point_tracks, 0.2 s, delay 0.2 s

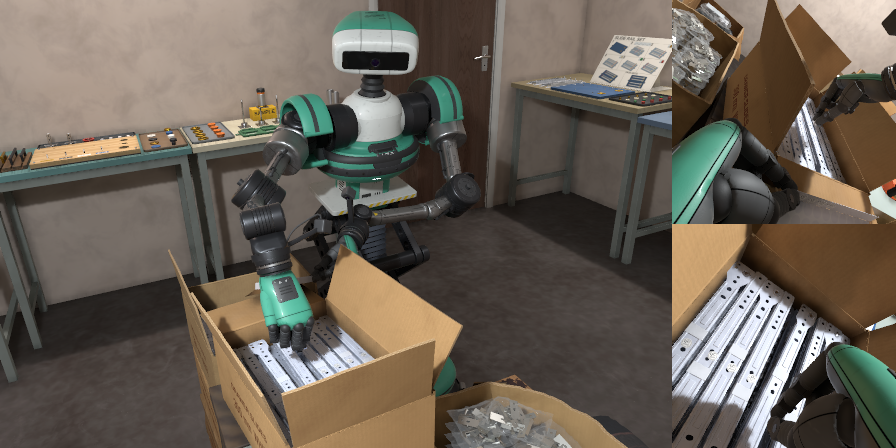R -66 207 950, -2 82 57, 43 52 -74, 0, tips 15 39 124, 17 51 125, 6 45 64, -10 42 57, -22 41 52. L -40 110 1157, -79 46 -41, -59 -39 70, 0, tips 15 -43 124, 17 -52 126, 7 -45 63, -10 -43 56, -22 -42 51. Base. Camera 1483, -5 -92 -40
0: (295.1, 290.7, 0.882)
1: (294.4, 339.6, 0.957)
2: (298.7, 347.5, 0.943)
3: (0.015, 0.039, 0.124)
4: (0.017, 0.051, 0.125)
5: (0.006, 0.045, 0.064)
6: (-0.010, 0.042, 0.057)
7: (-0.022, 0.041, 0.052)
10: (359.9, 248.5, 1.206)
11: (312.9, 273.6, 1.164)
12: (318.4, 278.0, 1.150)
13: (0.015, -0.043, 0.124)
14: (0.017, -0.052, 0.126)
15: (0.007, -0.045, 0.063)
16: (-0.010, -0.043, 0.056)
17: (-0.022, -0.042, 0.051)
base: (0.000, 0.000, 0.000)

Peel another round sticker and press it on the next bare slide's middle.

0: (296.8, 303.4, 0.885)
1: (294.7, 348.8, 0.964)
2: (299.1, 357.3, 0.949)
3: (0.015, 0.034, 0.124)
4: (0.016, 0.056, 0.125)
6: (-0.010, 0.041, 0.057)
7: (-0.021, 0.041, 0.053)
10: (359.9, 248.4, 1.206)
11: (312.9, 273.6, 1.164)
12: (318.4, 278.0, 1.150)
13: (0.018, -0.067, 0.113)
14: (0.022, -0.026, 0.113)
16: (-0.011, -0.042, 0.056)
17: (-0.021, -0.042, 0.051)
